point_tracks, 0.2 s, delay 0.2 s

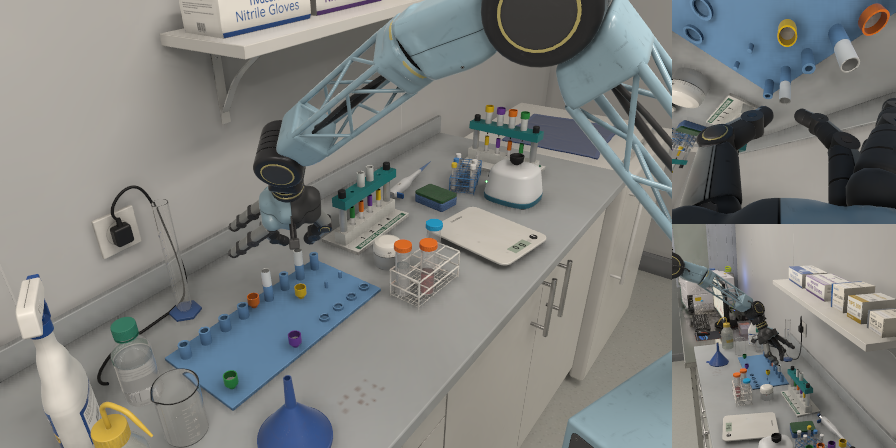R -82 27 1128, 2 50 86, -100 8 -2, 28, tips 0 -27 176, 30 124 157, 0 25 178, -30 125 157. Base. Camera 1592, -5 -87 -50
0: (289.8, 205.0, 1.024)
1: (306.9, 235.3, 1.128)
2: (283.4, 237.2, 1.127)
3: (0.000, -0.027, 0.176)
4: (0.030, 0.124, 0.157)
5: (0.000, 0.025, 0.178)
6: (-0.030, 0.125, 0.157)
base: (0.000, 0.000, 0.000)

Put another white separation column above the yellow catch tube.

0: (289.9, 205.8, 1.025)
1: (306.7, 236.1, 1.129)
2: (283.4, 237.9, 1.128)
6: (-0.030, 0.124, 0.158)
